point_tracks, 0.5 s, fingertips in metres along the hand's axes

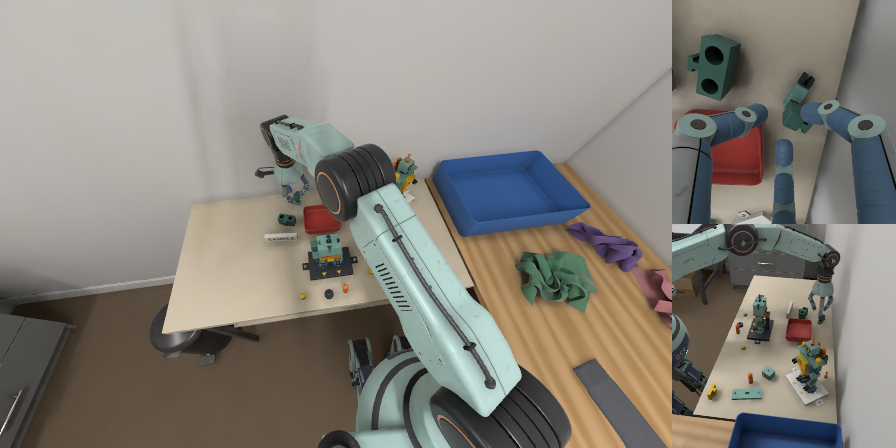R -153 -110 810, 0 53 85, 33 -80 50, 35, tips 0 -25 146, 22 13 147, -22 13 146. Base. Camera 705, 0 -53 -85
0: (286.7, 168.0, 0.708)
1: (289.6, 198.2, 0.796)
2: (296.0, 187.1, 0.824)
3 thumb: (0.000, -0.025, 0.146)
4 index: (0.022, 0.013, 0.147)
5 middle: (-0.022, 0.013, 0.146)
base: (0.000, 0.000, 0.000)

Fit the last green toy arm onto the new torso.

0: (287.9, 173.3, 0.727)
1: (290.7, 202.1, 0.816)
2: (296.8, 191.4, 0.842)
4 index: (0.021, 0.012, 0.147)
5 middle: (-0.022, 0.012, 0.146)
